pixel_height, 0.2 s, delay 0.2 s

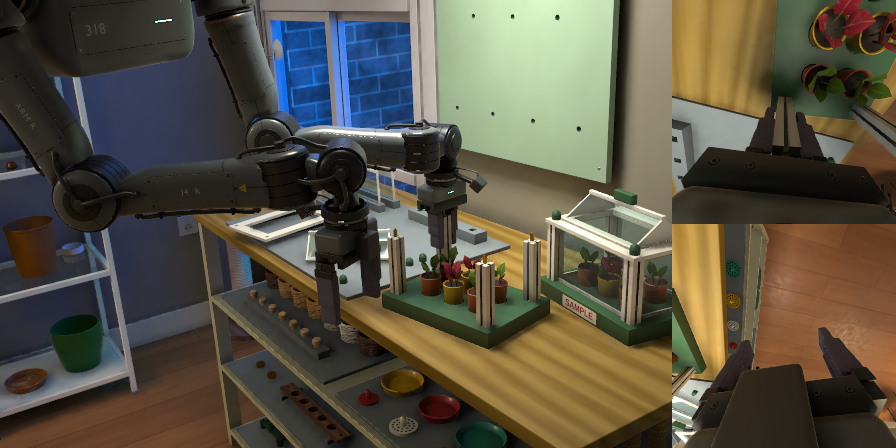R -11 467 1009, 0 100 0, -59 0 -81, 94. L 183 541 1442, 0 100 0, -80 0 -60, 27. Base. Camera 643, -2 32 95, 100 7 0

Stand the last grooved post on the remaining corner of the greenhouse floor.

R351301176 L441244090500500500474 B500500500
